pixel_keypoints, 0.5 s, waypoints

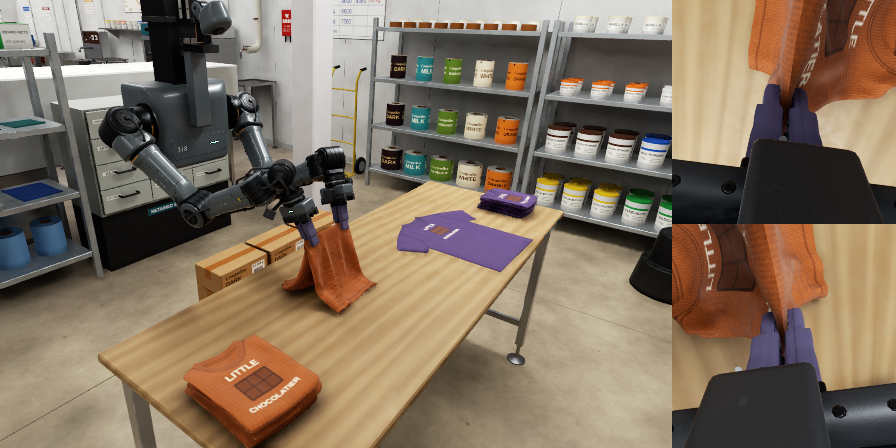R -67 49 1276, 37 88 29, 75 -10 -66, 8. L 19 6 1382, 17 99 4, -75 10 65, 9. Base. Camera 730, 2 -92 -40

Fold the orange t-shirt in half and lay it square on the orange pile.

R452447497472503486476501490 L494423498502482487507479491
